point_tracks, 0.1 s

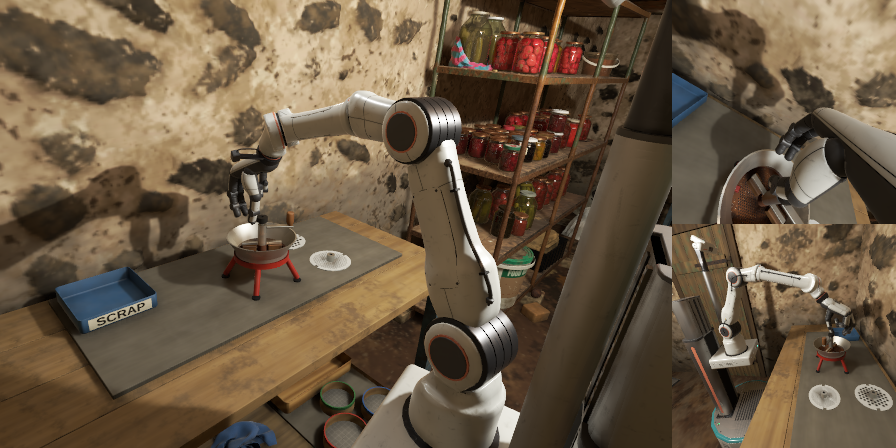R -249 -29 1159, -7 91 40, -64 -35 68, 39, tips 23 37 176, 34 97 178, 9 97 178, -14 57 94, -31 55 85. Base. Camera 662, 8 -92 -39
0: (245.0, 170.9, 1.111)
1: (250.9, 216.1, 1.139)
2: (240.5, 209.0, 1.179)
3: (0.023, 0.037, 0.176)
4: (0.034, 0.097, 0.178)
5: (0.009, 0.097, 0.178)
6: (-0.014, 0.057, 0.094)
7: (-0.031, 0.055, 0.085)
base: (0.000, 0.000, 0.000)

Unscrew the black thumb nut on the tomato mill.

0: (247.7, 172.7, 1.099)
1: (253.7, 218.4, 1.126)
2: (242.8, 211.0, 1.167)
3: (0.022, 0.035, 0.177)
5: (0.009, 0.096, 0.177)
7: (-0.029, 0.055, 0.084)
